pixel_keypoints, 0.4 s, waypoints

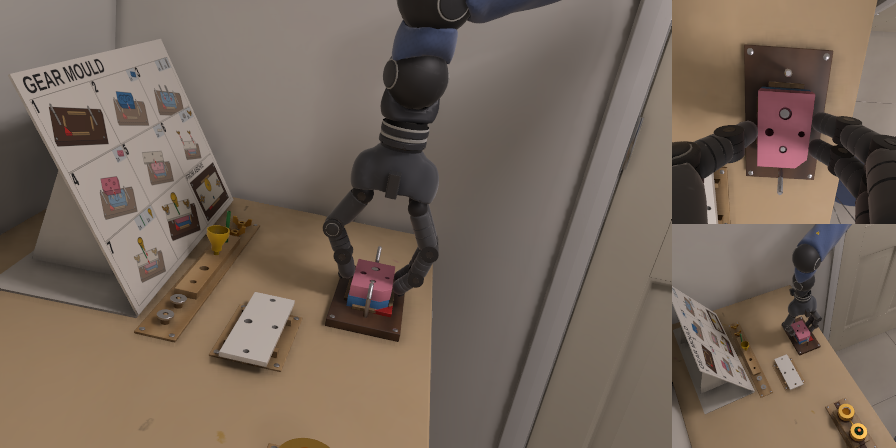R 54 63 852, -16 91 38, 98 21 -8, 53, tips 0 -39 177, 15 37 178, -15 37 178. Base. Camera 1243, 16 -91 -38

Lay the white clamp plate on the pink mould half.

R557427492510541493570561492t500495500i500505500m500505500 B500500500
